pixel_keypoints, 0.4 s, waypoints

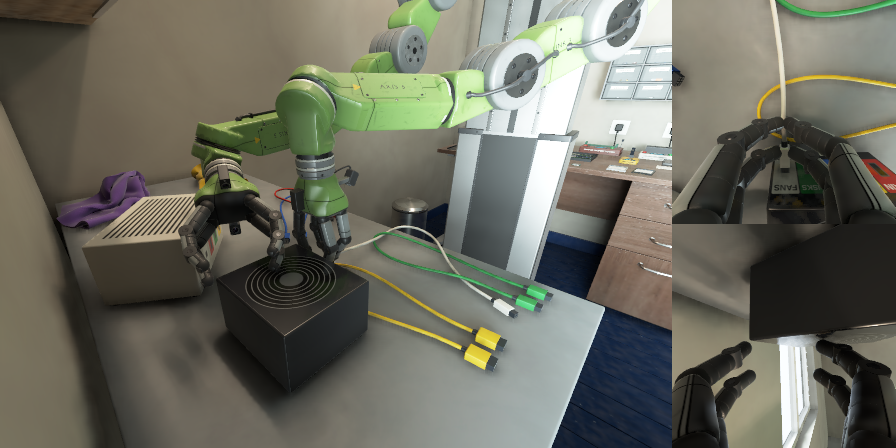R -126 50 400, 33 75 -57, 93 -17 31, 71, tips 19 -43 147, 18 43 146, -18 43 146, -18 -42 146. L -21 56 538, 6 89 44, 69 28 -67, 0, tips 19 6 147, 18 -7 147, -18 -9 145, -18 12 145. Base. Camera 325, -2 -91 -41

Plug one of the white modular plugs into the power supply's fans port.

R397469515375577521441557518t500500500i500497501m500500500r500500500 L476452485487552487479546487t500466476i500546463m500541469r500458470 B500500500
